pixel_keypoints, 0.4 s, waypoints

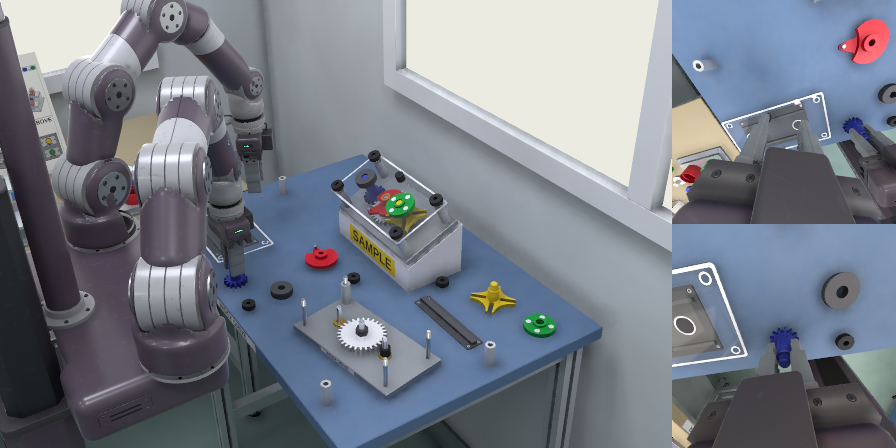R -201 82 1669, 4 84 54, 51 45 -73, 21. L -170 -91 1779, 5 84 54, 1 54 -84, 42. Base. Camera 998, -4 -84 -54

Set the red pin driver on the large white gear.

R427465446431543444435550453 L456410472
